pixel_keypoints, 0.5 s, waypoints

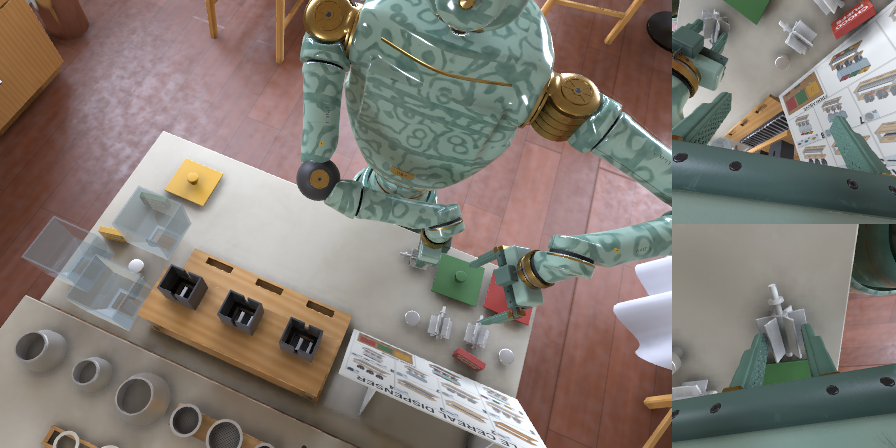R 221 81 1204, -7 42 91, 24 -87 42, 38. L 299 139 953, -48 40 78, 7 91 -42, 110. Base. Camera 1153, 7 -42 -90

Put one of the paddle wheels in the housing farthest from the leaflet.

R596515489583547497585537483 L691572500 B500500500
